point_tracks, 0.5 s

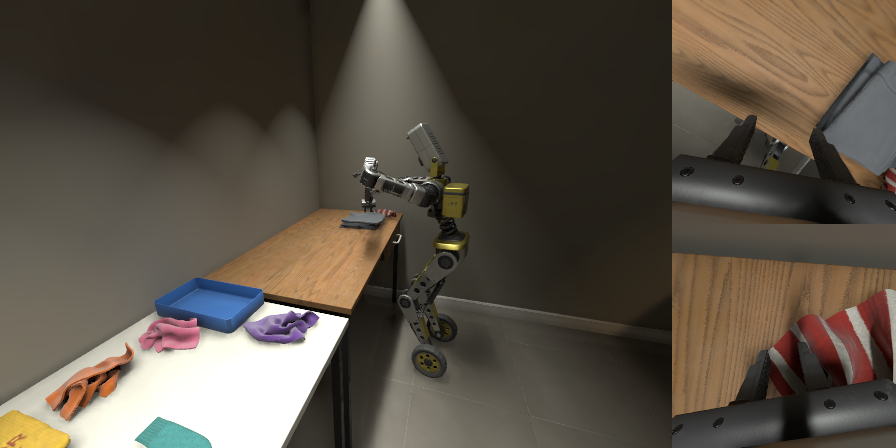R 261 -91 2286, 3 75 66, 100 -3 -2, 34. L 188 -162 1697, -6 95 30, 1 -30 95, 66. Base. Camera 1430, -3 -96 -29
0: (367.7, 200.0, 2.207)
1: (363.7, 211.9, 2.287)
2: (370.3, 211.8, 2.286)
10: (367.7, 176.5, 1.661)
11: (365.3, 194.9, 1.738)
12: (366.6, 197.8, 1.655)
base: (0.000, 0.000, 0.000)

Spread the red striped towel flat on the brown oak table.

0: (367.6, 200.7, 2.210)
1: (363.6, 212.7, 2.289)
2: (370.3, 212.5, 2.288)
